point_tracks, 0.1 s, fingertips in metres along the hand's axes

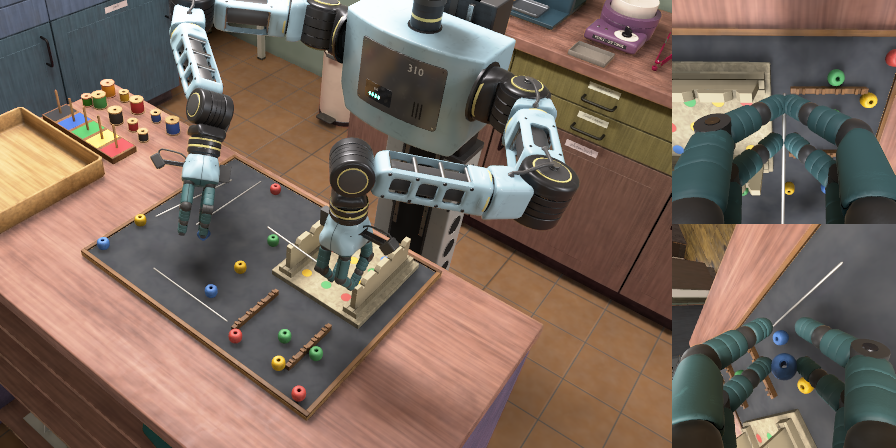R -260 8 1224, -13 99 -4, -25 0 97, 16, tips 18 -16 131, 19 16 131, -19 17 131, -19 -17 131. L 13 88 1116, -5 77 64, -60 49 -63, 0, tips 19 5 129, 19 -4 129, -19 -8 131, -19 8 131. Base. Camera 949, 8 -74 -67
0: (201.2, 162.3, 1.228)
1: (192.4, 227.6, 1.207)
2: (191.4, 227.4, 1.242)
3 thumb: (0.018, -0.016, 0.131)
4 index: (0.019, 0.016, 0.131)
5 middle: (-0.019, 0.017, 0.131)
6 ring: (-0.019, -0.017, 0.131)
10: (346.8, 220.1, 1.039)
11: (338.9, 279.1, 1.109)
12: (346.2, 272.7, 1.122)
13 thumb: (0.019, 0.005, 0.129)
14 index: (0.019, -0.004, 0.129)
15 middle: (-0.019, -0.008, 0.131)
16 ring: (-0.019, 0.008, 0.131)
base: (0.000, 0.000, 0.000)

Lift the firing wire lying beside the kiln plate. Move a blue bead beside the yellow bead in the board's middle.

0: (215.5, 159.3, 1.231)
1: (211.6, 223.6, 1.200)
2: (216.0, 225.7, 1.237)
3 thumb: (0.019, -0.016, 0.131)
4 index: (0.019, 0.017, 0.131)
5 middle: (-0.019, 0.014, 0.130)
6 ring: (-0.019, -0.014, 0.131)
10: (347.4, 218.4, 1.036)
11: (340.0, 277.2, 1.108)
12: (347.2, 270.6, 1.120)
13 thumb: (0.019, 0.004, 0.129)
14 index: (0.019, -0.003, 0.128)
15 middle: (-0.019, -0.002, 0.128)
16 ring: (-0.019, 0.002, 0.128)
